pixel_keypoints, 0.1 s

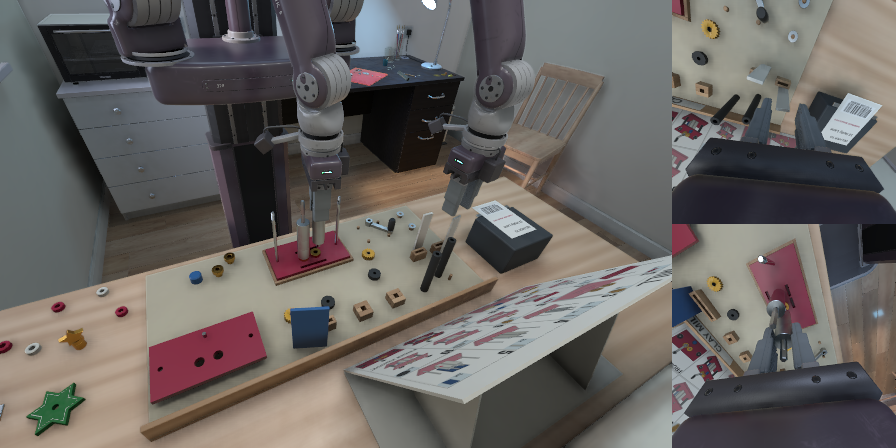R -31 -28 574, -5 76 65, -24 -64 73, 24. L 240 -39 611, -6 76 65, 83 -33 45, 35. Base. Camera 497, 5 -76 -65

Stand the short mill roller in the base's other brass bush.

R482390504482482519480473489 L641386500
